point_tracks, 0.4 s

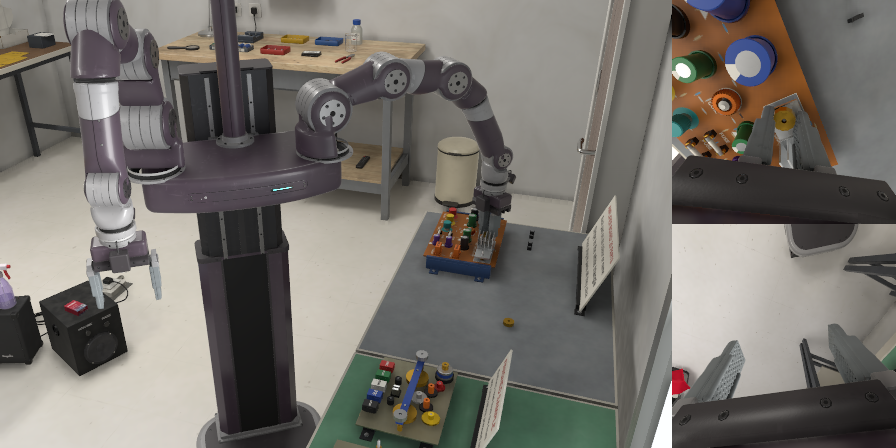R -390 134 1223, 1 88 48, 97 -14 22, 94. L 418 20 1776, 1 88 48, 58 38 -72, 24. Base. Camera 938, -1 -88 -47
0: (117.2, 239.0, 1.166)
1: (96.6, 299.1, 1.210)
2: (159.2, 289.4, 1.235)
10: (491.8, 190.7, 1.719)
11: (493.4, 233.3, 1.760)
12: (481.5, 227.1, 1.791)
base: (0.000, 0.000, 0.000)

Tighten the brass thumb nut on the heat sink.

0: (117.0, 239.0, 1.166)
1: (96.5, 299.1, 1.210)
2: (159.1, 289.3, 1.235)
10: (492.0, 190.3, 1.718)
11: (495.4, 234.1, 1.754)
12: (479.8, 225.6, 1.797)
